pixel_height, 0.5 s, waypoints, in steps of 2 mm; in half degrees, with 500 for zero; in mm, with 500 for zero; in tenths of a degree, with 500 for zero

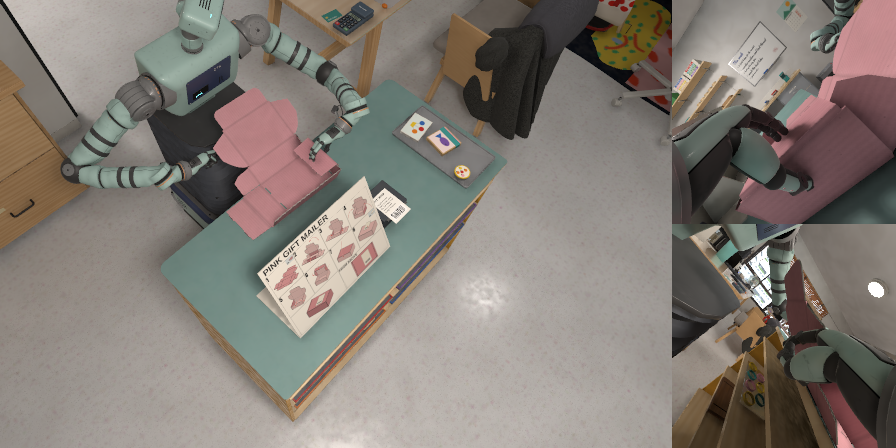R -353 1406 944, 47 84 28, 64 -54 55, 0, tips 28 66 79, 24 92 102, 5 34 54. L 10 1349 961, -31 89 -32, 62 45 64, 58, tips 13 -4 105, 18 -75 105, 4 -75 105. Base. Camera 2239, 5 89 46, 100 -5 0

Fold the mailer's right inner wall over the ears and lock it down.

R221158426500500500500t500500501i500500500m500500500 L318154445500500500499i500500500m499502501 B500501500
